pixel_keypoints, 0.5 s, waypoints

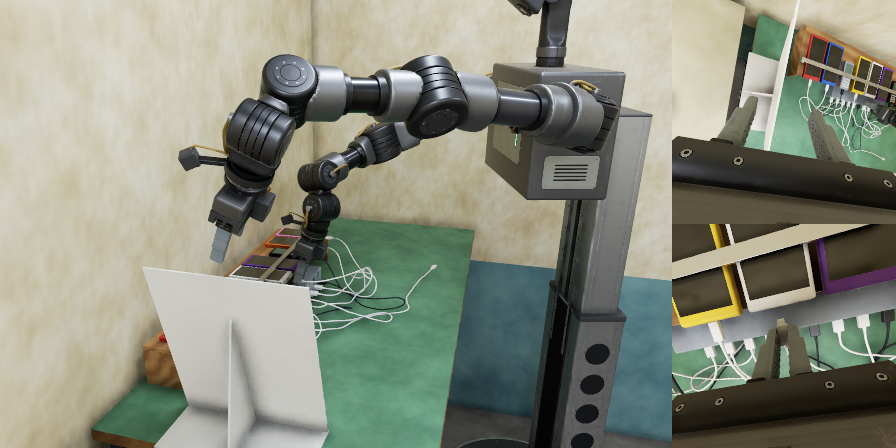R -97 140 1482, -29 87 39, 28 -31 91, 11. L -168 26 870, -33 71 63, 27 -56 78, 60. Base. Camera 732, 0 -94 -33

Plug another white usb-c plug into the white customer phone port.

R471518506458577509460574503 L409437501 B500500499
